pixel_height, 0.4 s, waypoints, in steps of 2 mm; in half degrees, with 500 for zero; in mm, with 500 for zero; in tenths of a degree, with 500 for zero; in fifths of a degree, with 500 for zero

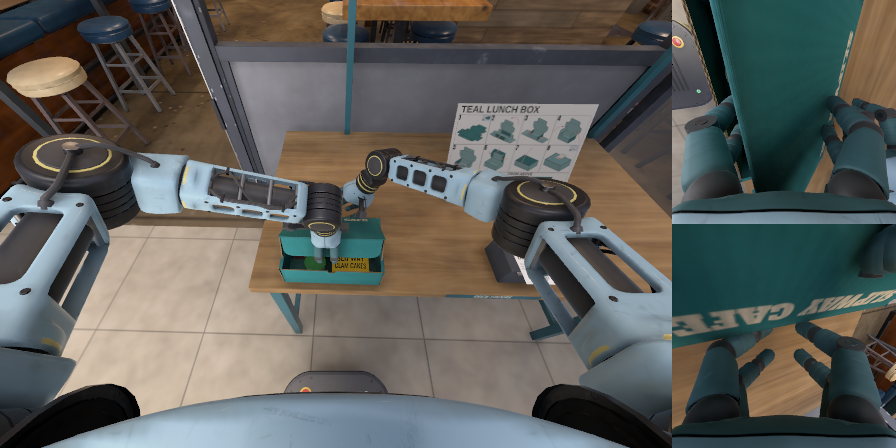R 20 576 459, -42 90 9, -91 -42 0, 22, tips 19 -19 131, 19 20 131, -19 19 131, -19 -19 131. L -21 533 330, 1 95 30, 4 -30 95, 87, tips 19 52 133, 19 -52 134, -19 -51 134, -19 51 133. Base. Head 0 54. Camera 1431, 0 81 58, 100 0 0

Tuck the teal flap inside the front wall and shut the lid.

R341210428501501499501t500501500i500499500m500500500r500500500 L327242444476500501481t500497500i500505500m500505500r500493501 B501500500
